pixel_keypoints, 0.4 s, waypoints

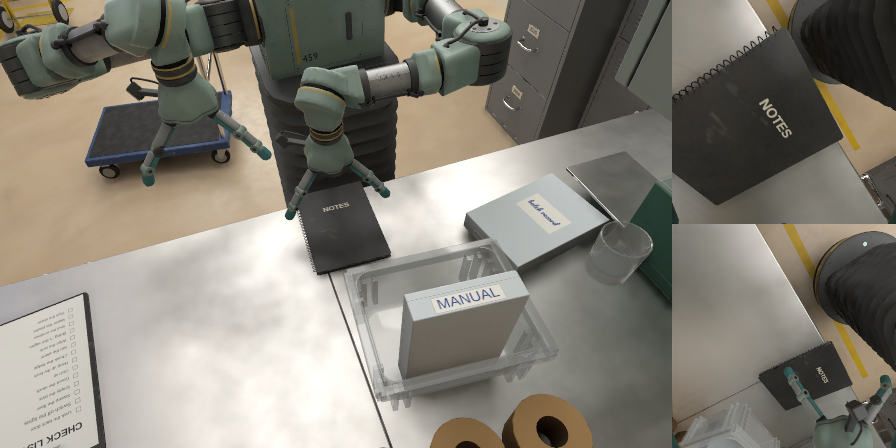R -222 -123 776, 7 64 76, 71 -57 41, 142, tips 0 -108 127, 95 55 129, -96 55 129. L -8 -75 916, 5 56 82, -24 -79 56, 142, tips 0 109 127, 96 -55 129, -96 -55 129. Camera 717, -7 -64 -76

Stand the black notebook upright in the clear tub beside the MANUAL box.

R350304499t500499499i501500500m500500500 L493420559487433550507521557t500500500i500500499m500500500
